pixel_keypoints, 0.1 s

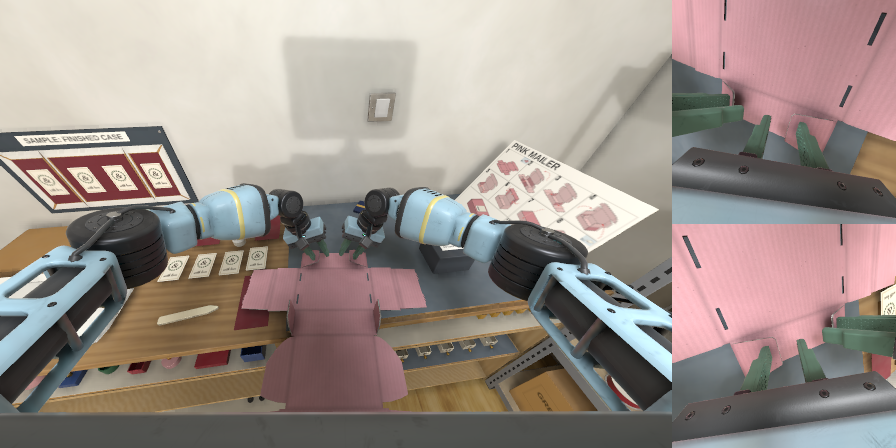R 40 90 692, -38 70 61, -93 -28 -25, 36. L -52 92 692, 37 69 62, -93 29 24, 36. Base. Head 0 41. Camera 583, 0 -75 -66

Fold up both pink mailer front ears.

R528510521519552520501544517 L466511520475552519494545516 B500500500
